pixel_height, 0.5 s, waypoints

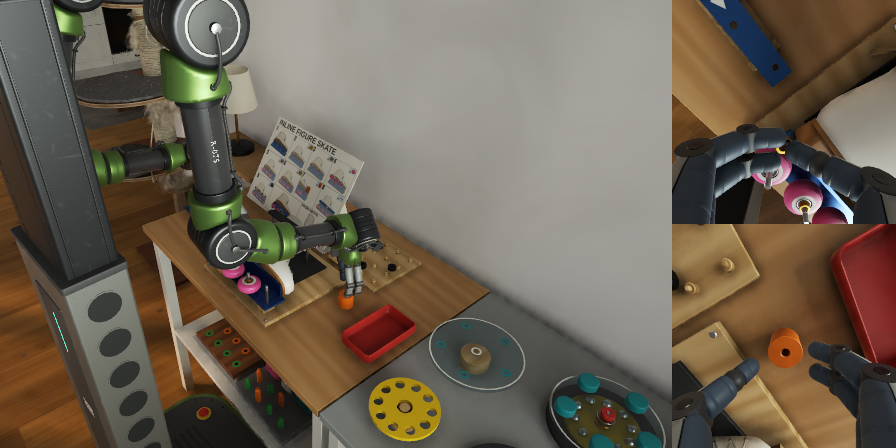R 54 888 1035, 0 100 0, 30 0 -95, 46, tips 0 -32 145, 12 31 147, -12 31 147. L -285 846 1222, 0 100 -1, 100 0 -6, 1, tips 0 10 130, 12 -7 130, -12 -9 130. Base. Camera 960, 2 56 83, 100 -3 0

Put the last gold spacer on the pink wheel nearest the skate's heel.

R346283072500500500501t500500500i500500500m500501500 L214237119500578500499t500497498i500501499m500502499 B500500500
